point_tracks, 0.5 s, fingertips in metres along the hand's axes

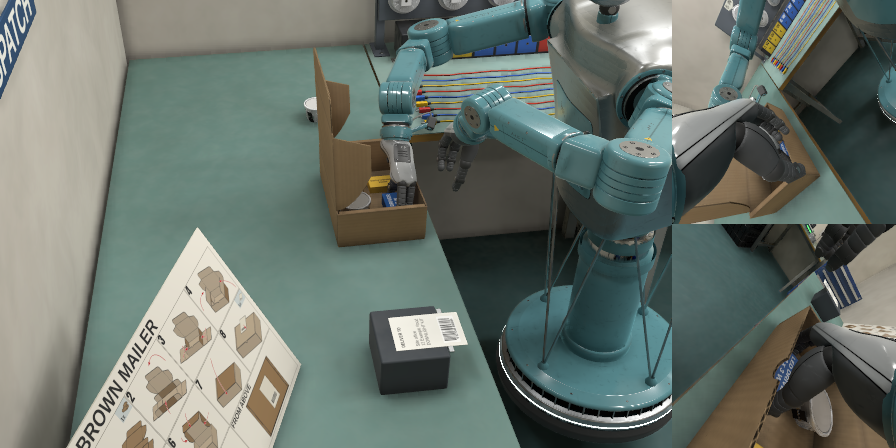R 123 -35 1688, -16 81 56, 15 58 -80, 85, tips 15 -4 124, 21 96 126, 4 97 125. L 221 -96 1562, -16 81 57, 14 59 -80, 52, tips 15 -13 125, 21 -80 126, 4 -80 126. Base. Camera 1753, -1 -81 -59
0: (407.0, 156.1, 1.621)
1: (389.5, 191.8, 1.730)
2: (400.0, 220.6, 1.646)
3 thumb: (0.015, -0.004, 0.124)
4 index: (0.021, 0.096, 0.126)
5 middle: (0.004, 0.097, 0.125)
10: (466.9, 117.8, 1.494)
11: (455.7, 183.4, 1.533)
12: (446.1, 163.1, 1.591)
13 thumb: (0.015, -0.013, 0.125)
14 index: (0.021, -0.080, 0.126)
15 middle: (0.004, -0.080, 0.126)
base: (0.000, 0.000, 0.000)

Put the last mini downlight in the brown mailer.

0: (407.5, 143.9, 1.604)
1: (389.8, 180.4, 1.714)
2: (400.6, 209.5, 1.629)
4 index: (0.021, 0.097, 0.126)
5 middle: (0.004, 0.098, 0.125)
10: (466.7, 117.8, 1.494)
11: (455.6, 183.4, 1.533)
12: (445.9, 163.0, 1.591)
14 index: (0.021, -0.081, 0.126)
